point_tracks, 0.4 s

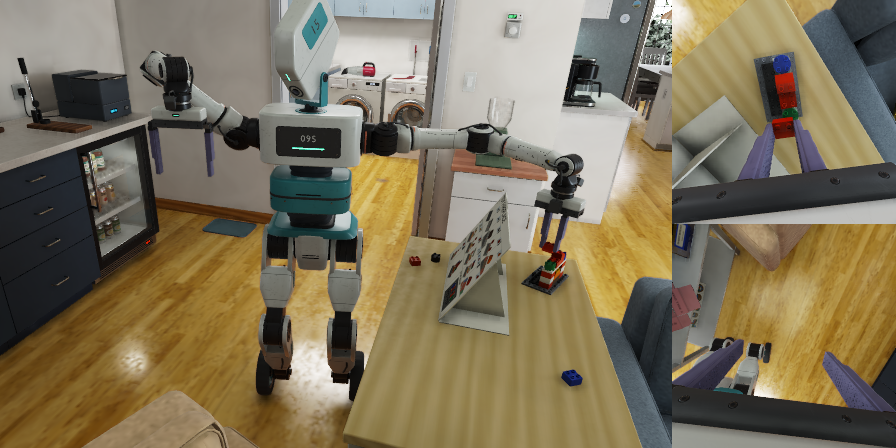R -405 -145 1305, -3 91 41, -100 -5 4, 128. L 662 67 1505, -3 91 41, 73 31 -62, 31. Base. Camera 812, 3 -91 -41
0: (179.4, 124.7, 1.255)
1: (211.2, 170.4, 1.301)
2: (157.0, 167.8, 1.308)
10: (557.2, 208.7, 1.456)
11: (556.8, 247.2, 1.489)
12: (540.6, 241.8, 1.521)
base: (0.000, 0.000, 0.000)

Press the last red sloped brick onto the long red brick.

0: (179.5, 124.7, 1.255)
1: (211.3, 170.5, 1.301)
2: (157.0, 167.9, 1.307)
10: (565.4, 209.7, 1.476)
11: (559.9, 245.9, 1.520)
12: (553.4, 243.8, 1.532)
